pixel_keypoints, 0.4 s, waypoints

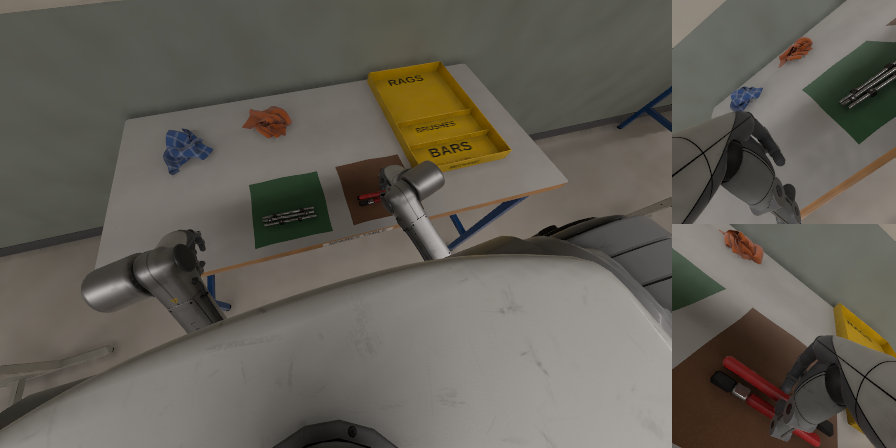R 164 -104 756, 0 43 90, -23 -88 42, 2, tips 18 39 122, 19 65 123, 7 48 68, -11 46 60. L -354 87 596, 0 44 90, 24 87 -42, 14, tips 16 -29 123, 18 -72 124, 7 -47 80, -11 -43 71. Base. Camera 1462, 0 -44 -90

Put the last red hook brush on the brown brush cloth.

R554420509547457511546452505t500505499i501495498m500500501r500500500 L338522500367558497367536503t500499500i500500500m500500500r500500500 B500500500
